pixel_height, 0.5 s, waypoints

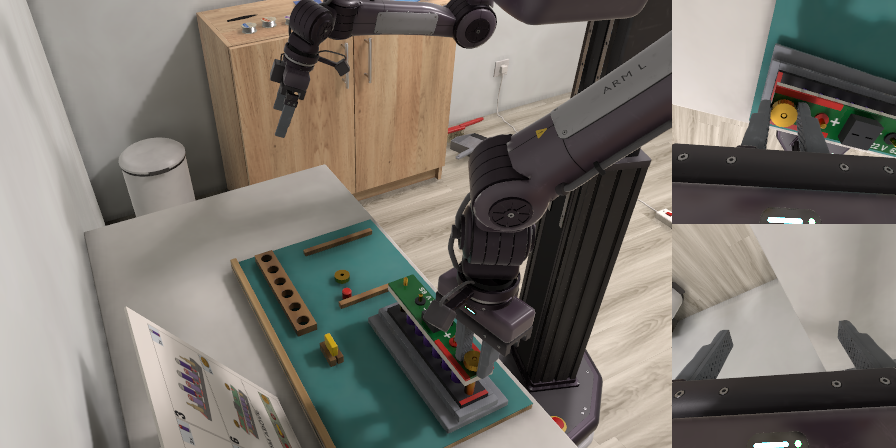R -136 564 1094, -37 93 -4, 11 0 -99, 110. L 158 605 487, 0 100 0, -61 0 80, 26. Base. Camera 717, -2 61 79, 100 3 0

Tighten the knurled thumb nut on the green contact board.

R279116153501500500500 L473357113501618500474 B500500500
